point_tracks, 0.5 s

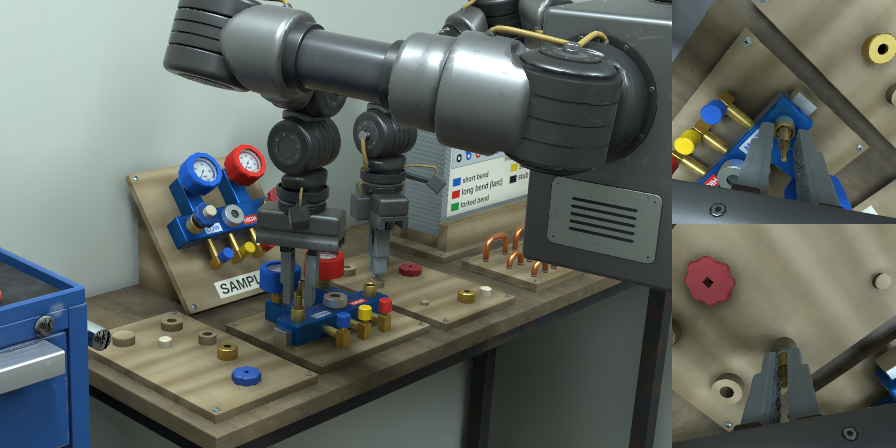R 64 63 1727, -4 96 29, 32 29 -90, 7. L -50 95 1501, -4 96 29, -97 -11 22, 19. Base. Camera 595, 4 -96 -29
0: (380.9, 188.6, 1.692)
1: (373.6, 260.9, 1.739)
2: (379.9, 266.5, 1.715)
10: (301.0, 208.1, 1.466)
11: (284.2, 292.2, 1.505)
12: (311.9, 295.7, 1.497)
base: (0.000, 0.000, 0.000)

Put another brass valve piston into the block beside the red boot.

0: (379.5, 166.0, 1.633)
1: (372.8, 242.2, 1.677)
2: (377.6, 246.3, 1.658)
10: (275.8, 179.7, 1.428)
11: (255.8, 266.3, 1.469)
12: (290.8, 270.5, 1.459)
